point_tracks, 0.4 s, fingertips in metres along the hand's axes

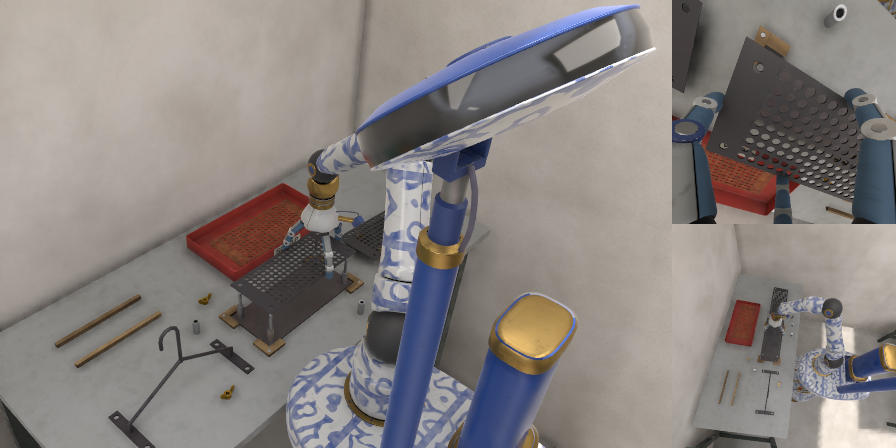R -45 70 1567, -8 79 61, -65 42 -64, 142, tips 0 -77 146, 71 39 146, -70 38 147. Base. Camera 1130, 7 -79 -61
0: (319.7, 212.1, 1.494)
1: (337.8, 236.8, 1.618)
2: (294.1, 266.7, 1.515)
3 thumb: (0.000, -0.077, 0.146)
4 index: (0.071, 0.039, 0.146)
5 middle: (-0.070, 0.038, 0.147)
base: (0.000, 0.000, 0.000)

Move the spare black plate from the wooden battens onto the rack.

0: (319.2, 213.2, 1.496)
1: (335.3, 239.2, 1.616)
2: (295.5, 266.2, 1.521)
3 thumb: (0.000, -0.071, 0.148)
4 index: (0.010, 0.026, 0.147)
5 middle: (-0.010, 0.026, 0.148)
